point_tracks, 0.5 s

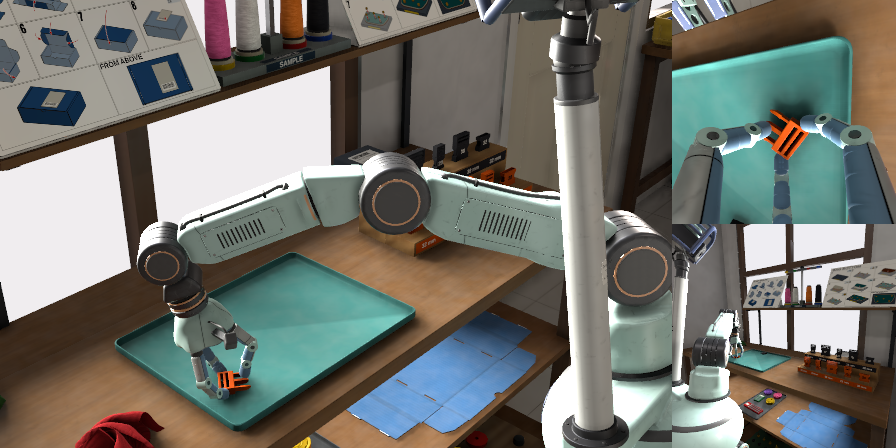R -173 247 1390, 32 81 49, -93 37 0, 42, tips 0 -25 144, 29 13 146, -29 13 146. Base. Camera 879, -1 -89 -46
0: (198.2, 319.7, 1.332)
1: (245.9, 368.9, 1.390)
2: (210.0, 383.1, 1.390)
3: (0.000, -0.025, 0.144)
4: (0.029, 0.013, 0.146)
5: (-0.029, 0.013, 0.146)
base: (0.000, 0.000, 0.000)

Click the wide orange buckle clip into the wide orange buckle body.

0: (200.3, 310.9, 1.328)
1: (242.9, 362.7, 1.387)
2: (215.5, 373.3, 1.387)
4: (0.018, 0.011, 0.143)
5: (-0.018, 0.010, 0.143)
